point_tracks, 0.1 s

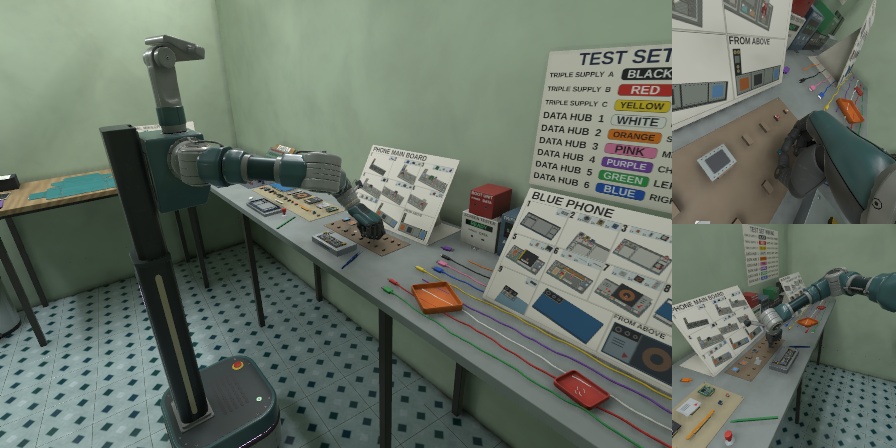R 125 57 1275, 11 91 39, 83 13 -54, 0, tips 17 38 106, 19 55 108, 6 43 70, -10 40 63, -21 40 56. Base. Camera 565, -5 -92 -39
0: (368.8, 207.0, 1.228)
1: (368.7, 239.0, 1.280)
2: (373.9, 239.9, 1.270)
3: (0.017, 0.038, 0.106)
4: (0.019, 0.055, 0.108)
5: (0.006, 0.043, 0.070)
6: (-0.010, 0.040, 0.063)
7: (-0.021, 0.040, 0.056)
base: (0.000, 0.000, 0.000)

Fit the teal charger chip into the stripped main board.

0: (370.9, 208.5, 1.233)
1: (370.9, 240.2, 1.285)
2: (376.0, 241.2, 1.274)
3: (0.017, 0.039, 0.105)
4: (0.019, 0.053, 0.107)
5: (0.006, 0.044, 0.071)
6: (-0.010, 0.041, 0.062)
